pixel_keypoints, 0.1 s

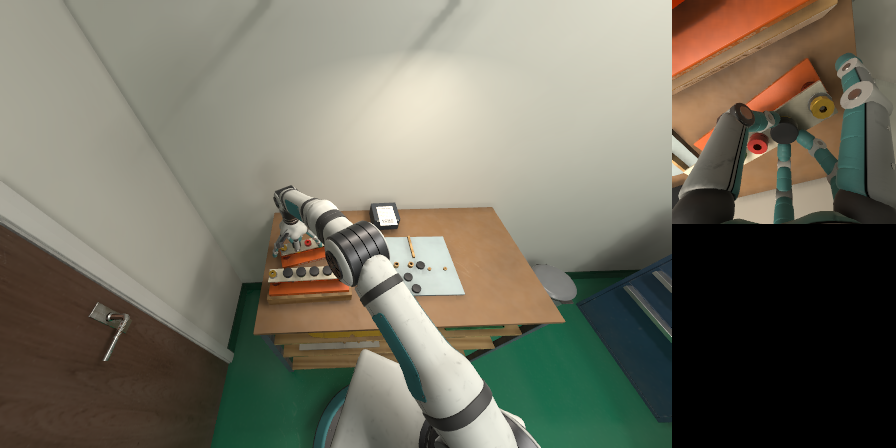R -159 80 970, 0 65 76, -28 -73 62, 30, tips 0 -22 145, 89 -29 145, 14 19 145, -14 19 146, -90 -29 145. Base. Camera 1738, 0 -65 -76

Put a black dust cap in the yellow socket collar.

R456499499461533504459523495t500499500i500500500m500499500r500499500l500500500 B500500500
